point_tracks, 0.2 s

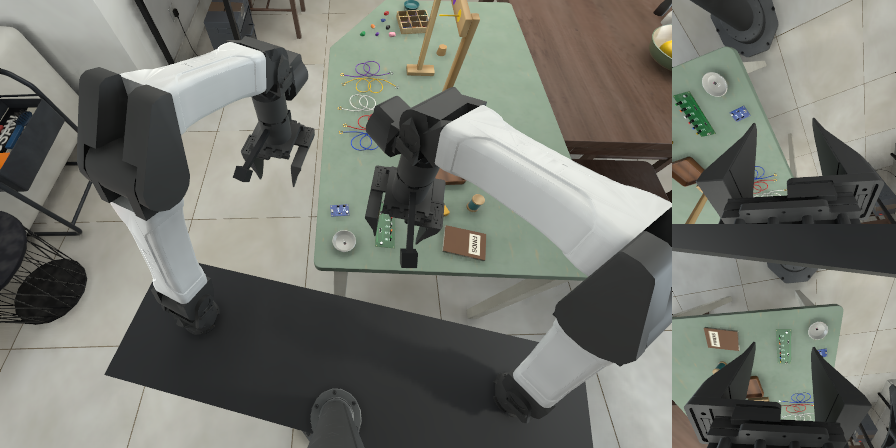R 113 21 565, 2 42 91, -97 -19 11, 75. L -129 -100 666, -1 45 89, -97 -23 11, 75. Camera 726, 0 -45 -89
0: (408.4, 203.8, 0.456)
1: (421.4, 239.4, 0.560)
2: (370.4, 229.3, 0.570)
10: (265.3, 139.1, 0.559)
11: (255.6, 172.7, 0.671)
12: (296.6, 182.1, 0.661)

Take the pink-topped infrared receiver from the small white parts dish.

0: (408.4, 203.8, 0.456)
1: (417.7, 238.7, 0.561)
2: (373.9, 230.0, 0.570)
10: (265.3, 139.1, 0.559)
11: (257.0, 173.0, 0.670)
12: (295.2, 181.8, 0.661)
